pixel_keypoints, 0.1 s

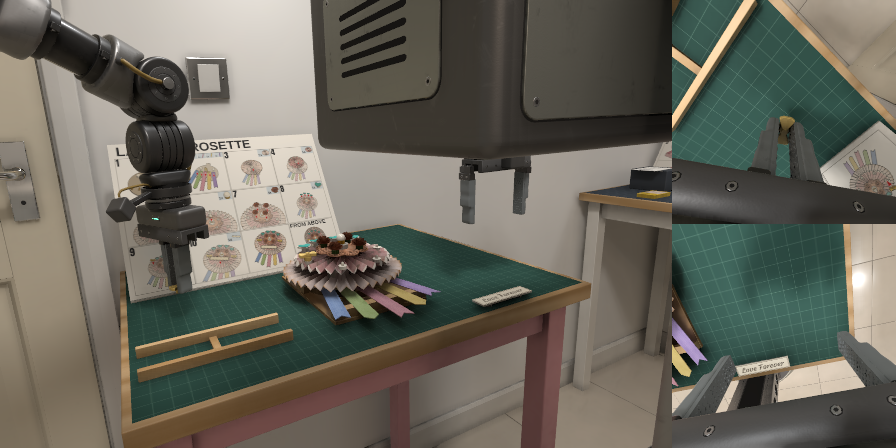R 274 -21 730, 5 97 22, 89 -14 43, 110. L -241 91 652, 5 97 23, -81 -10 57, 13. Base. Camera 279, -5 -97 -22

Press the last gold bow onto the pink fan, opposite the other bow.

R659375501 L372434521375545518385549522 B500500500
